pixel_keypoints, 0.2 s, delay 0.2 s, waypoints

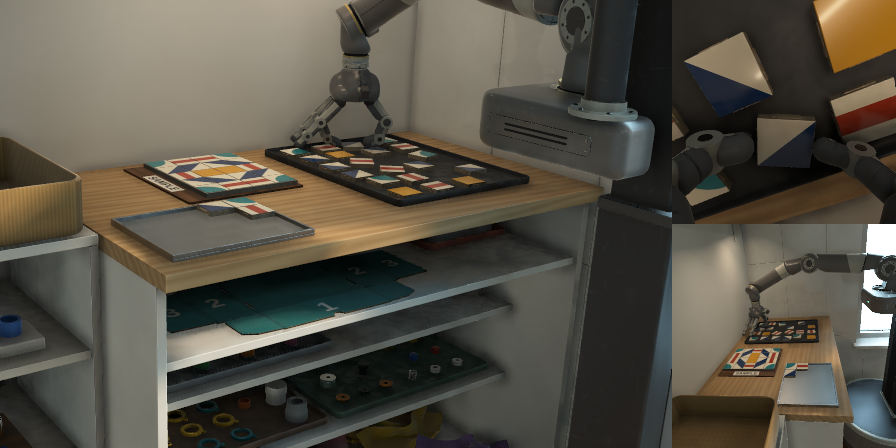R 37 -177 2186, -3 95 31, -99 2 -17, 49, tips 0 -37 158, 30 125 157, 0 35 161, -30 125 157. Base. Camera 498, 4 -95 -30

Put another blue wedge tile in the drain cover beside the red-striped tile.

R517303500525382499505382501t500506499i500493506m500488496r500493506
